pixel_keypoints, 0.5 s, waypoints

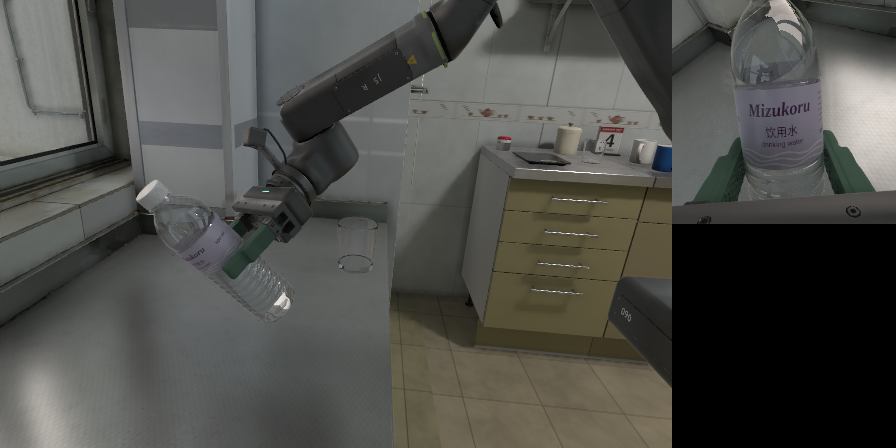R -144 48 535, -59 70 -41, -64 -9 76, 58. Camera 362, 4 -94 -33

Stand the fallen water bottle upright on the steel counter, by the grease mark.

R466542381425622280374599248
